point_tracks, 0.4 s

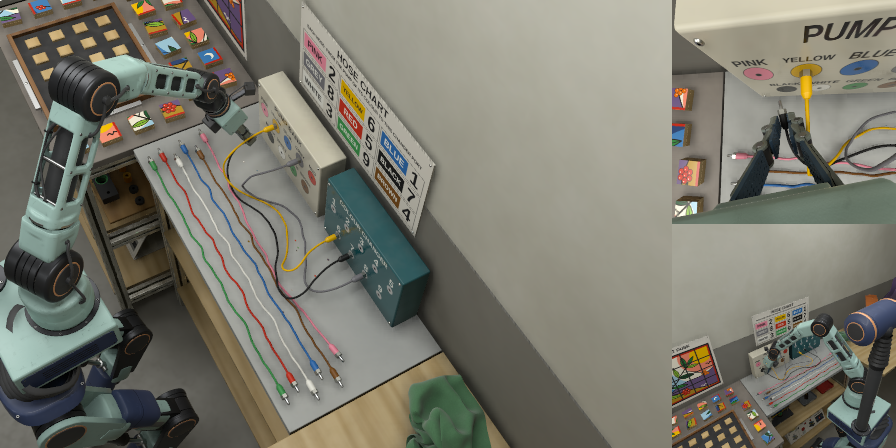R -223 -218 1883, 24 28 93, 69 63 -37, 14. Base. Camera 1543, 6 -56 -83
0: (226.8, 115.1, 1.771)
1: (240.6, 131.0, 1.889)
2: (249.4, 139.0, 1.876)
base: (0.000, 0.000, 0.000)

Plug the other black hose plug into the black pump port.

0: (229.2, 115.4, 1.790)
1: (247.8, 134.3, 1.902)
2: (251.7, 139.7, 1.894)
